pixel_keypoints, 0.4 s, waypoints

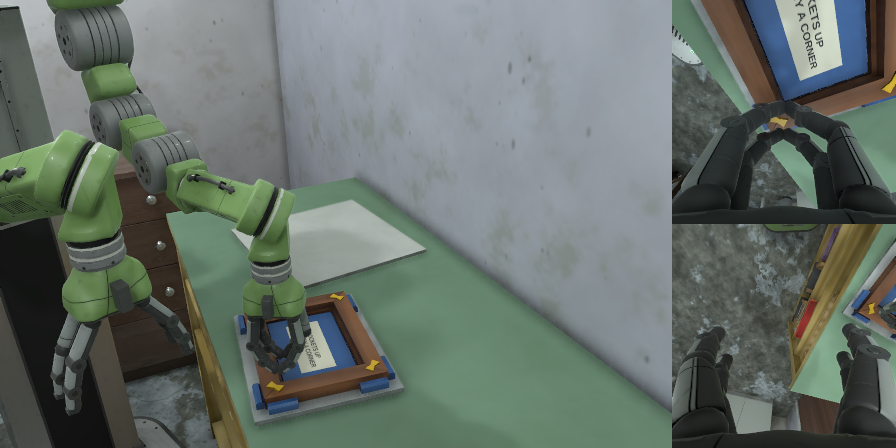R -260 176 723, 5 91 42, 73 -32 61, 126, tips 18 -74 147, 18 74 147, -18 74 147, -18 -74 147. L -88 213 927, 5 92 40, 99 1 -13, 0, tips 18 6 146, 18 -5 146, -18 -6 147, -18 5 147. Base. Camera 653, -5 -91 -42

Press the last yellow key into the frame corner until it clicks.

R270585500 L434615503448712503436709507t500497499i500504498m500506497r500494497 B500500500
